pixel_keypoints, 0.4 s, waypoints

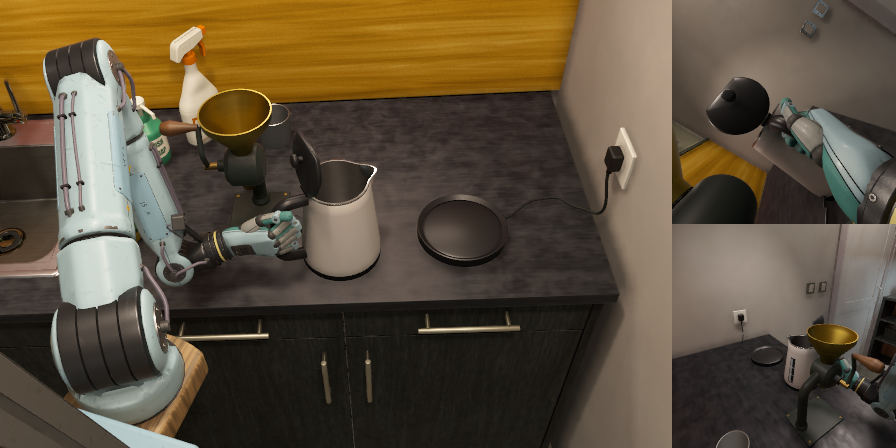R -88 -40 1287, 62 -71 34, 75 40 -52, 0, tips 55 100 78, 22 53 86, 5 50 81, -12 49 77, -30 55 80. Camera 1062, -6 -68 -73

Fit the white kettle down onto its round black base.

R426559477468487474476494473t500500500i500496496m500498496r500498496l501499499
